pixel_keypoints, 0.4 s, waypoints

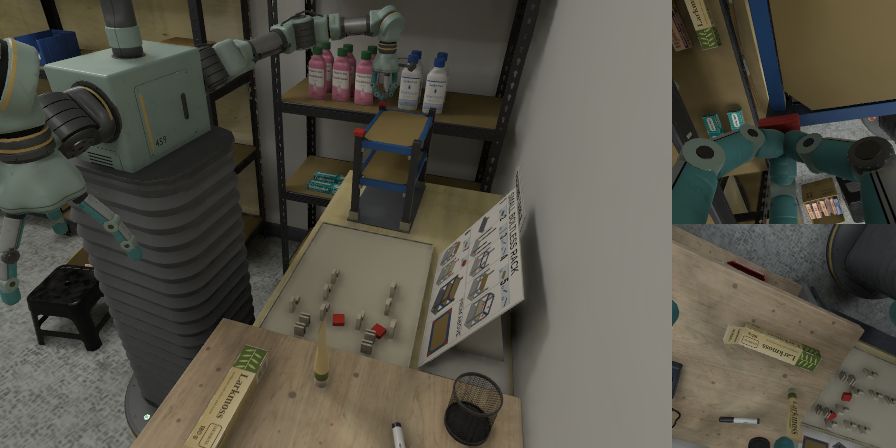R -356 41 565, -3 82 57, 39 -51 76, 142, tips 0 -82 147, 71 41 147, -71 41 147. L 164 -432 1446, -1 83 56, 3 56 -83, 0, tips 0 6 142, 6 -3 143, -5 -3 143. Base. Camera 781, 3 -82 -57

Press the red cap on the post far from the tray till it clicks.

R208423506182598505287495504t500500500m500500500 L552246480549303481548301481t500504500i499501497m501501497 B500500500
